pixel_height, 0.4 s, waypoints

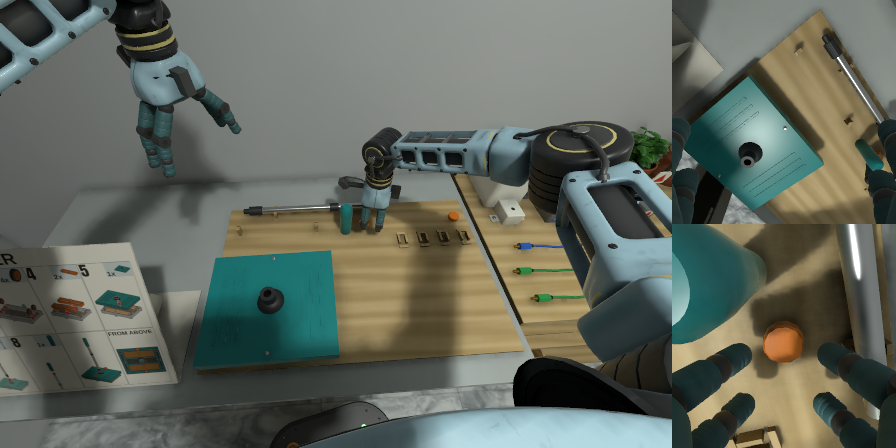R 96 575 463, 0 100 -1, 19 1 98, 40, tips 18 -27 131, 19 29 131, -19 27 131, -19 -28 131. L -227 280 385, 0 100 0, 57 0 82, 112, tips 19 66 131, 19 -66 131, -19 -66 131, -19 66 131. Base. Camera 620, 0 79 61, 100 0 0

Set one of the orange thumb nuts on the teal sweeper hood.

R370222028500500500485t500509500i500493500m500493500r500507500 L196141340 B500500500
